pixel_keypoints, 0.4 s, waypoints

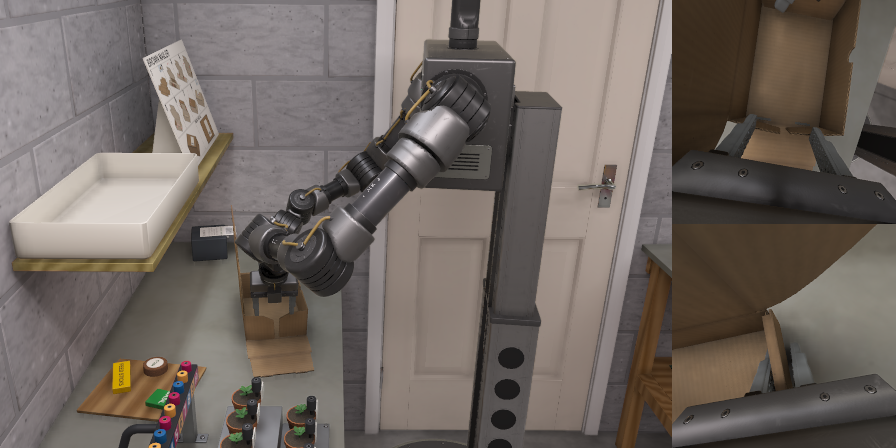R -228 184 1822, -44 85 28, -20 -39 90, 20. L -152 210 1589, -6 72 69, 99 -3 12, 74. Camera 871, 1 -93 -37

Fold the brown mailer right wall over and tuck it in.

R436541501419600499418590499 L436582503458628502417632502
